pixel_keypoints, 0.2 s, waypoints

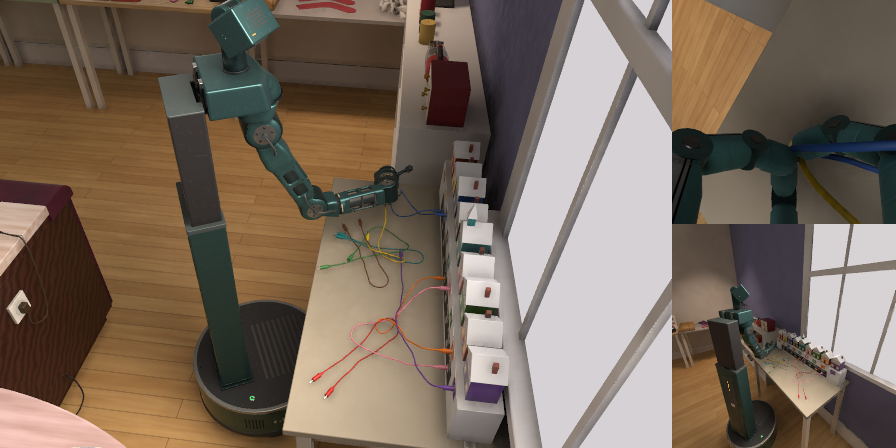R 183 -136 2036, 2 17 98, -6 98 -17, 2, tips 0 0 131, 13 8 136, -10 6 139. Base. Camera 1309, 2 -74 -67

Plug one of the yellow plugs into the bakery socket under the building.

R549434501547444500547448501t500501500i482489490m516491486 B500500500
